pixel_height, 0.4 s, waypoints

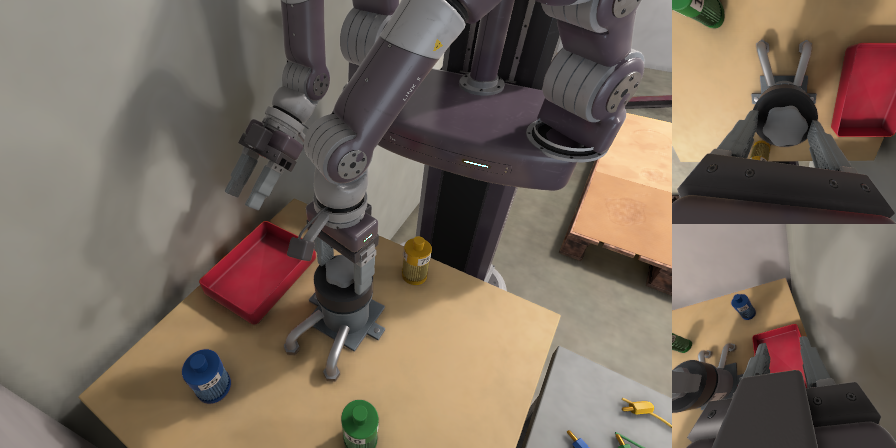R -182 445 522, -51 62 -59, -76 0 65, 44. L -15 493 390, -1 100 0, -71 -1 71, 70. Base. Camera 625, -4 71 70, 100 5 0

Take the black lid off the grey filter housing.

R243194180 L342268133500489500455 B500500500
